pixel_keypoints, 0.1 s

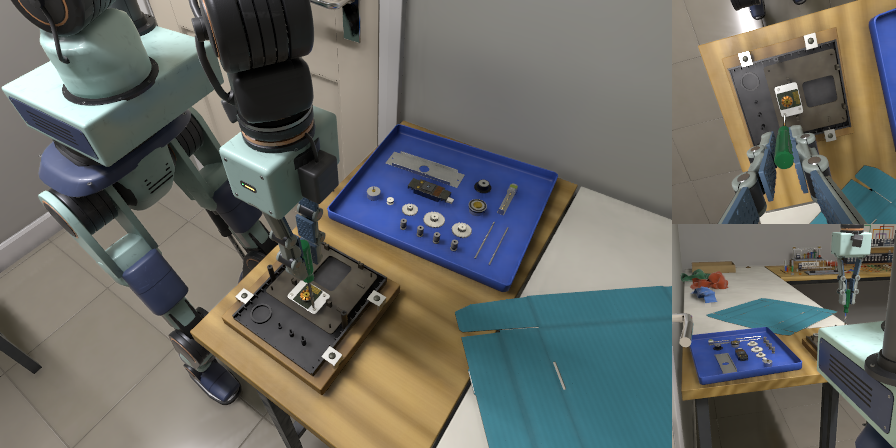R -39 37 529, 6 66 75, 59 -63 50, 16. Base. Camera 585, -6 -65 -75

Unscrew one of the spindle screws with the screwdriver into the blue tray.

R453436505461554512473539496 B500500500
